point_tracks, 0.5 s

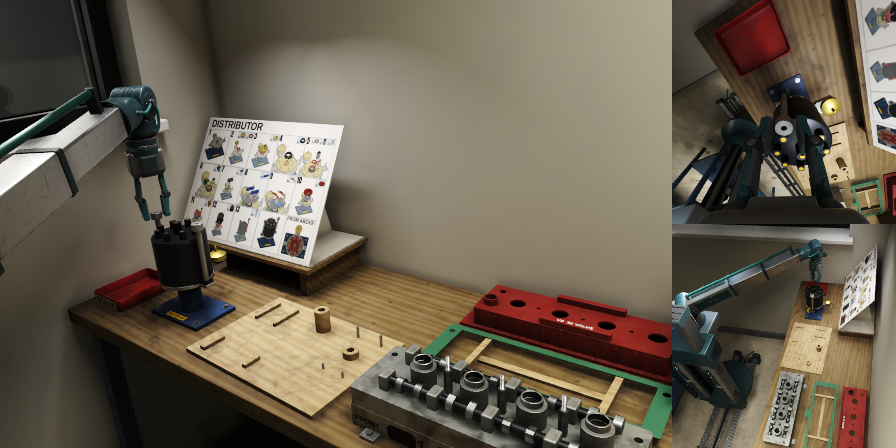R -388 -29 1229, 9 94 34, 88 -23 42, 30. Base. Camera 587, -8 -94 -34
0: (143.5, 155.1, 1.188)
1: (142.6, 212.2, 1.219)
2: (166.3, 207.0, 1.240)
base: (0.000, 0.000, 0.000)

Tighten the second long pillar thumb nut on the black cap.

0: (143.3, 154.8, 1.187)
1: (154.2, 212.8, 1.206)
2: (154.7, 206.0, 1.252)
